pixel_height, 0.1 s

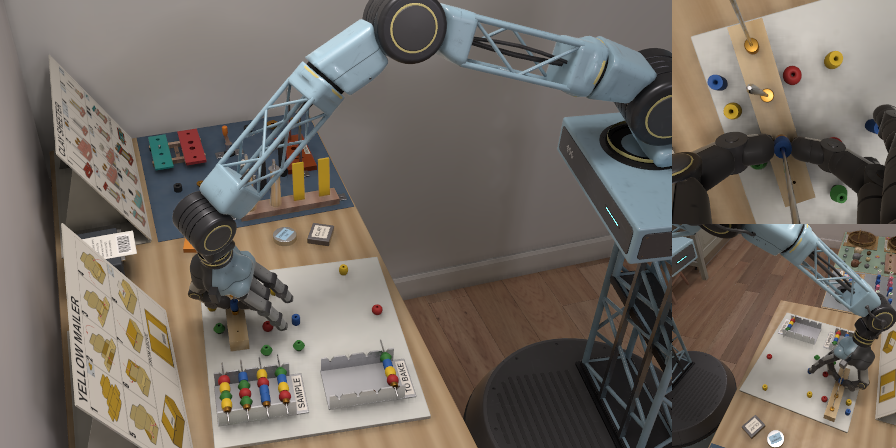R -192 1175 1184, 9 96 27, 99 -5 -16, 13, tips 0 -20 157, 30 95 177, 0 16 160, -30 94 177. Camera 1228, 0 63 77, 100 0 0

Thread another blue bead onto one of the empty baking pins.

R235304054500500500502t500499500i500500500m500501500r500500500
